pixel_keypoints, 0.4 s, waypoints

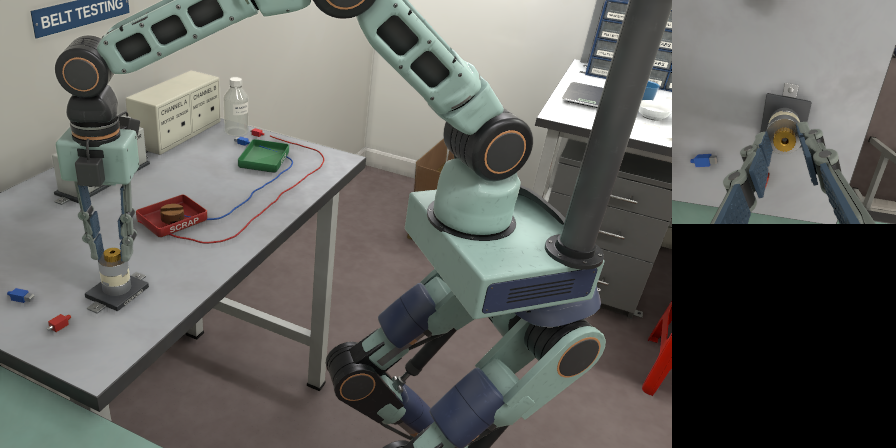R -345 32 995, -7 85 52, 100 6 3, 32. Base. Camera 659, 6 -85 -52

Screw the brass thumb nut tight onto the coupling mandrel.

R266426501261538485289521515 B500500500
